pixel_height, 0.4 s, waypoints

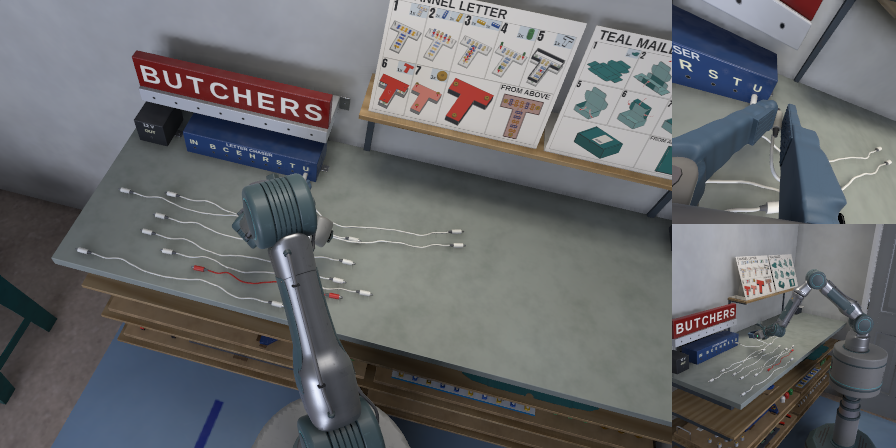R -4 1146 907, 45 38 80, 89 -19 -41, 10. Base. Camera 1255, 6 82 57, 100 -7 0

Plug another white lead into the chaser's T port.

R288181049501488501490
